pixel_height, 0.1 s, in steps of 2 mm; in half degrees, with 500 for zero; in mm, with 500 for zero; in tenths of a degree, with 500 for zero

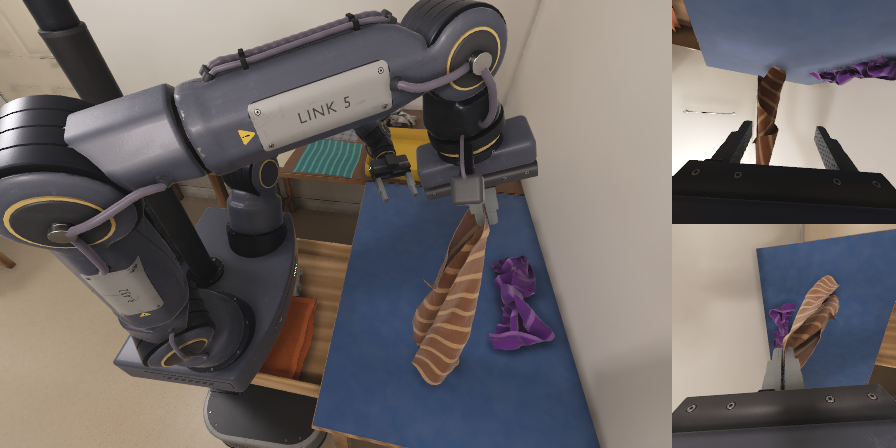R 179 294 292, 42 91 4, -90 41 16, 2. L 154 605 689, 22 30 -93, 97 0 23, 77. Base. Camera 1589, -3 72 69, 100 5 0

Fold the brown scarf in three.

R477226633503503501498 L399194492
